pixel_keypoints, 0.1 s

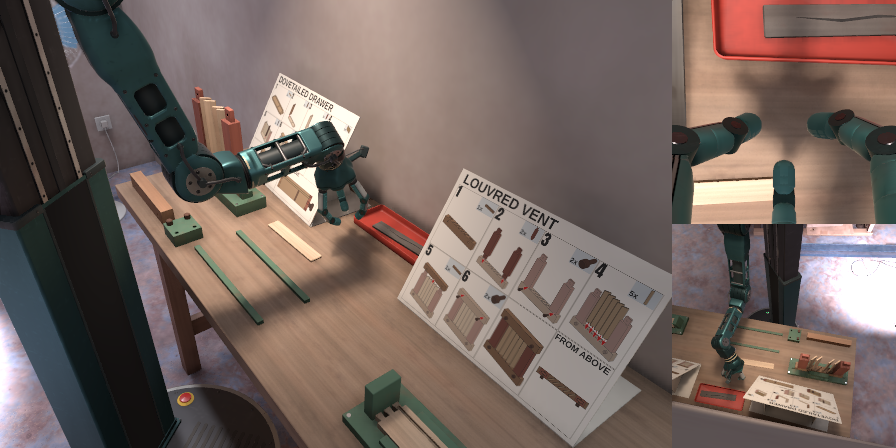R 24 -26 1226, 25 77 59, 13 58 -81, 41, tips 0 -29 153, 25 15 152, -25 14 152. Base. Camera 737, -1 -84 -55

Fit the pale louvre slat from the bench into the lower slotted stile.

R495420499506472501510496496t500500500i500500501m500500500
